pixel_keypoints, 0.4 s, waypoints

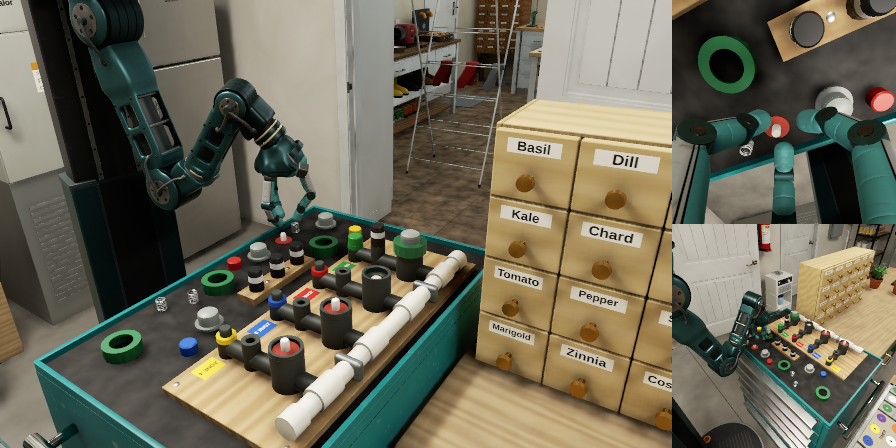R -101 -17 1076, 4 91 42, -100 4 0, 27, tips 0 -22 152, 19 11 152, -18 11 152. Base. Camera 504, -4 -90 -42

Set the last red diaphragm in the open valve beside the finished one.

R440412544455492544436495541t500499500i500500500m500500500 B500500500
